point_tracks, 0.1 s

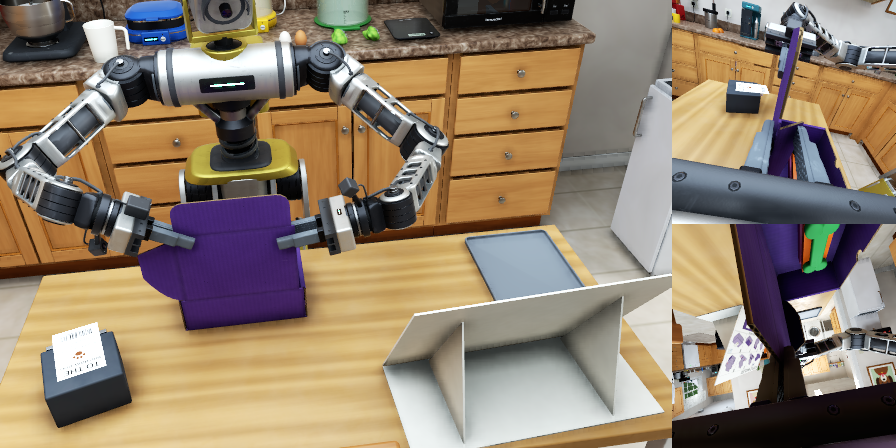R -256 28 1065, 89 30 36, -14 -57 81, 2. L -93 23 1102, -97 24 1, -13 -57 81, 24. Base. Camera 840, -3 -82 -57
0: (115.3, 218.0, 1.023)
1: (185.5, 242.8, 1.056)
2: (186.3, 235.2, 1.075)
10: (348.2, 220.0, 1.101)
11: (281.9, 228.9, 1.120)
12: (283.5, 243.3, 1.084)
base: (0.000, 0.000, 0.000)

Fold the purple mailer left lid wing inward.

0: (116.1, 218.1, 1.023)
1: (185.9, 247.7, 1.045)
2: (187.5, 230.5, 1.086)
10: (348.5, 221.1, 1.098)
11: (282.4, 234.1, 1.107)
12: (283.2, 240.7, 1.090)
